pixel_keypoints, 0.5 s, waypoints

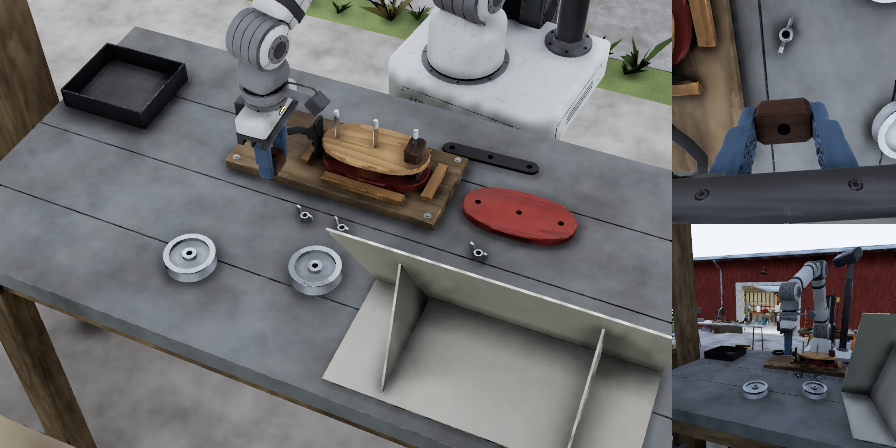R -95 -97 1461, 4 67 74, -39 69 -61, 39. Base. Camera 1932, -4 -68 -73

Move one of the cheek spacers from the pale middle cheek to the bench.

R431383543444452538431482543 B500500500
